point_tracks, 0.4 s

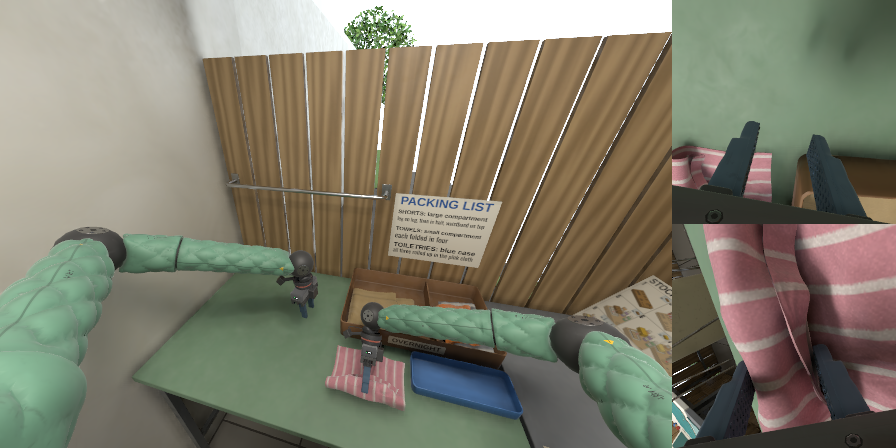R 94 512 716, -16 96 -25, 18 27 94, 47. L -105 320 838, 7 90 43, 38 -42 82, 40. Base. Camera 821, 0 -89 -46
0: (369.3, 342.6, 0.745)
1: (363.9, 387.8, 0.684)
2: (365.2, 379.4, 0.747)
10: (302.9, 283.3, 0.787)
11: (310.8, 302.7, 0.863)
12: (303.0, 314.5, 0.813)
base: (0.000, 0.000, 0.000)

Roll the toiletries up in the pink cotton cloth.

0: (368.4, 348.2, 0.714)
1: (363.1, 393.3, 0.679)
2: (365.0, 379.7, 0.743)
